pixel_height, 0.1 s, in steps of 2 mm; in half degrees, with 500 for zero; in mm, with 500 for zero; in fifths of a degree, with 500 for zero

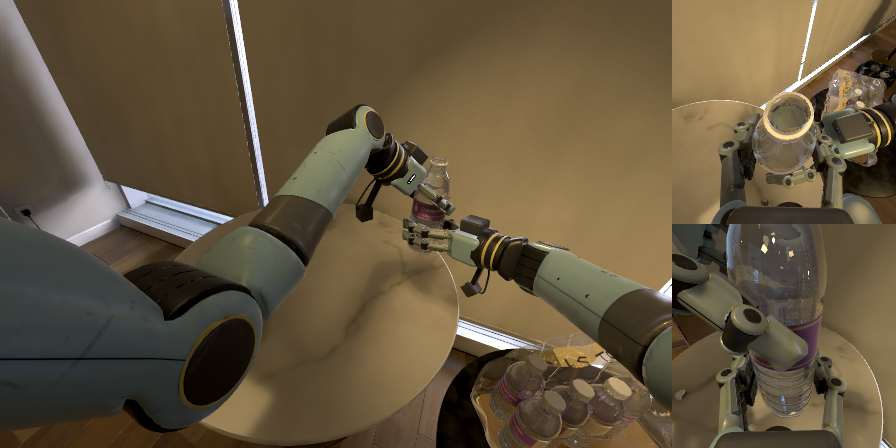R 170 313 477, -58 17 79, 81 0 59, 57. L 194 252 464, 72 63 29, 37 0 -93, 58. Head 25 33. Camera 1351, 0 55 84, 100 0 0

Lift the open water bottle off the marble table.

R416223519500500500496 L435201549500500500520 E501500
